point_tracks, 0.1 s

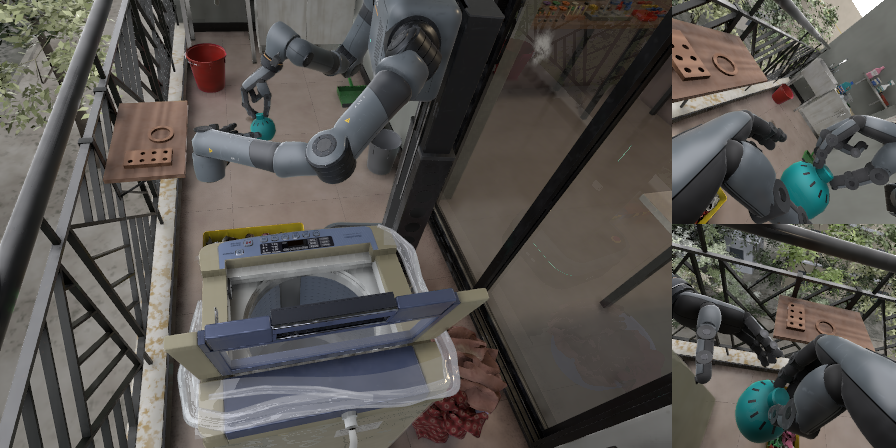R -233 -338 1197, 10 85 52, -99 2 17, 17, tips 16 28 123, 25 63 125, 6 61 124, -14 43 56. L -272 -272 1172, 66 -42 62, 75 28 -60, 96, tips 17 11 122, 29 -103 124, 6 -105 125, -18 -105 121. Base. Camera 1770, 9 -63 -77
0: (249.8, 70.3, 1.135)
1: (264.2, 111.4, 1.194)
2: (252.5, 112.2, 1.200)
3: (0.016, 0.028, 0.123)
4: (0.025, 0.063, 0.125)
5: (0.006, 0.061, 0.124)
6: (-0.014, 0.043, 0.056)
10: (208.9, 143.5, 1.097)
11: (255.7, 134.3, 1.137)
12: (232.1, 128.7, 1.207)
13: (0.017, 0.011, 0.122)
14: (0.029, -0.103, 0.124)
15: (0.006, -0.105, 0.125)
16: (-0.018, -0.105, 0.121)
base: (0.000, 0.000, 0.000)

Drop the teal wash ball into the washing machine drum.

0: (249.8, 70.1, 1.135)
1: (261.9, 111.4, 1.195)
2: (254.9, 111.9, 1.199)
3: (0.018, 0.047, 0.118)
4: (0.024, 0.054, 0.122)
5: (0.006, 0.052, 0.120)
6: (-0.013, 0.042, 0.057)
10: (211.6, 143.4, 1.105)
11: (257.5, 134.1, 1.146)
12: (234.8, 128.7, 1.213)
13: (0.017, 0.005, 0.124)
14: (0.029, -0.102, 0.124)
15: (0.006, -0.106, 0.125)
16: (-0.018, -0.101, 0.121)
